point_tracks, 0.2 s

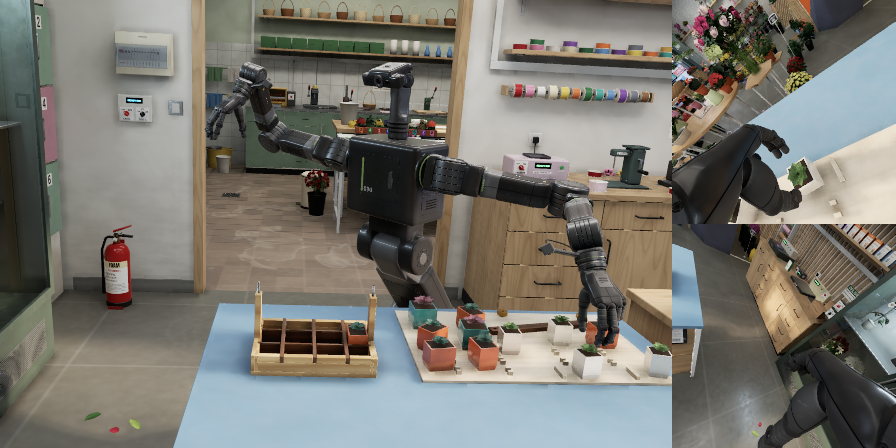R -349 -290 1990, -5 97 25, -71 14 -69, 96, tips 15 -12 123, 21 106 124, 4 106 125, -13 107 122, -28 104 102. L 565 241 1344, -5 96 26, -20 -27 94, 53, tips 15 -13 125, 23 -81 126, 7 -81 125, -10 -40 66, -22 -39 60. Base. Camera 657, 5 -97 -26
0: (228.6, 96.8, 1.960)
1: (242.6, 133.5, 2.030)
2: (213.2, 135.0, 1.950)
3: (0.015, -0.012, 0.123)
4: (0.021, 0.106, 0.124)
5: (0.004, 0.106, 0.125)
6: (-0.013, 0.107, 0.122)
7: (-0.028, 0.104, 0.102)
10: (600.1, 281.2, 1.312)
11: (581.5, 325.2, 1.378)
12: (601.1, 339.6, 1.309)
13: (0.015, -0.013, 0.125)
14: (0.023, -0.081, 0.126)
15: (0.007, -0.081, 0.125)
16: (-0.010, -0.040, 0.066)
17: (-0.022, -0.039, 0.060)
base: (0.000, 0.000, 0.000)

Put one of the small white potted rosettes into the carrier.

0: (228.4, 96.9, 1.959)
1: (242.5, 133.6, 2.030)
2: (213.1, 135.1, 1.950)
10: (600.1, 284.7, 1.315)
11: (581.6, 328.7, 1.380)
12: (601.3, 343.1, 1.312)
14: (0.023, -0.080, 0.126)
15: (0.007, -0.080, 0.125)
17: (-0.021, -0.039, 0.059)
